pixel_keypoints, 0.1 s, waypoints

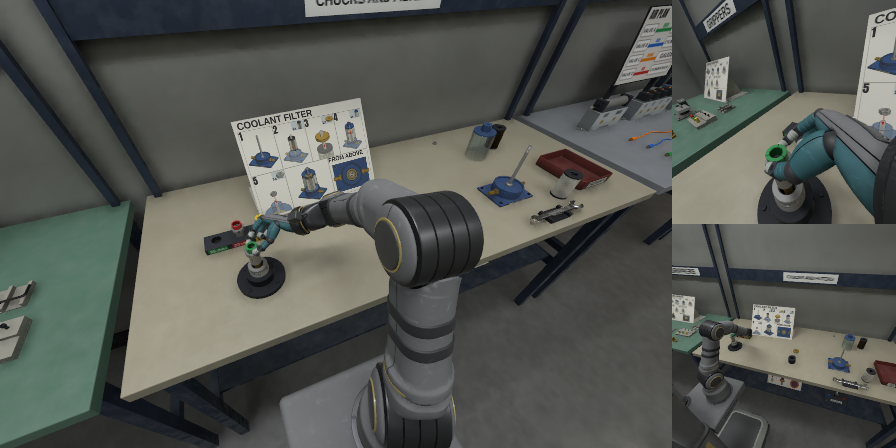R -193 50 625, -64 77 1, -64 -54 54, 12, tips 12 22 104, 12 55 105, 5 38 53. Base. Camera 608, 0 -70 -71

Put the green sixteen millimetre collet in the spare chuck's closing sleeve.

R450476508418538514415531504t501516495i502484495m500500500 B500501500
